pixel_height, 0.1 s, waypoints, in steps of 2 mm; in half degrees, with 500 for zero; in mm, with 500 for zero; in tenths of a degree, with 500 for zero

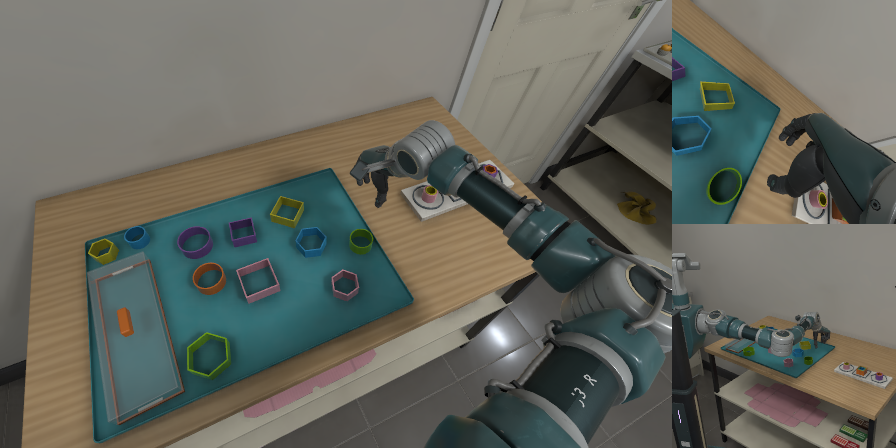R 92 557 505, 0 100 0, -40 0 92, 54, tips 15 12 124, 24 81 126, 6 81 125, -10 40 66, -22 39 60. Base. Camera 1493, 2 80 60, 100 -3 0

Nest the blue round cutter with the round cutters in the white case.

R350191469500500500499t500500500i500500500m500500500r500500499l500500499 B500500500
